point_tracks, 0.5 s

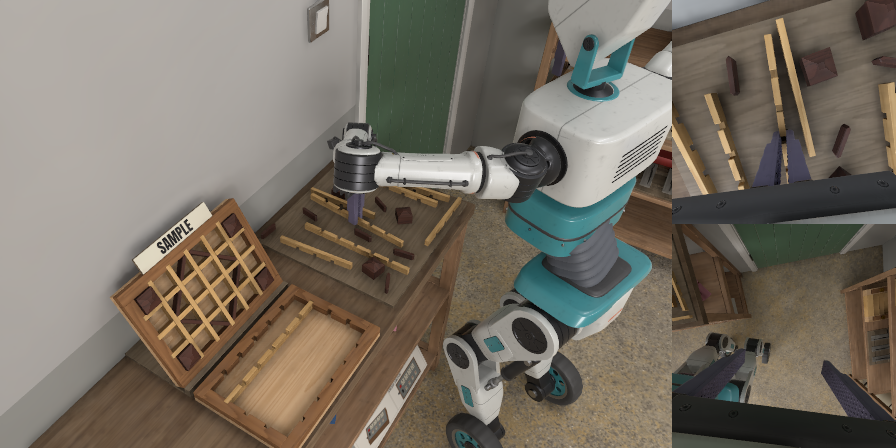R 634 -433 1568, 0 73 68, 78 -43 46, 128. L 51 -18 1550, 0 73 68, 63 -53 57, 9. Base. Camera 1070, 0 -73 -68
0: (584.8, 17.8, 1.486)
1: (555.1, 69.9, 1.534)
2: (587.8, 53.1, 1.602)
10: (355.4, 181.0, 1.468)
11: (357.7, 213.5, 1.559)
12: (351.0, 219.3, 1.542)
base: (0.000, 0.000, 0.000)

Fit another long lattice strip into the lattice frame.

10: (354.1, 172.9, 1.429)
11: (355.6, 207.9, 1.516)
12: (350.5, 211.7, 1.505)
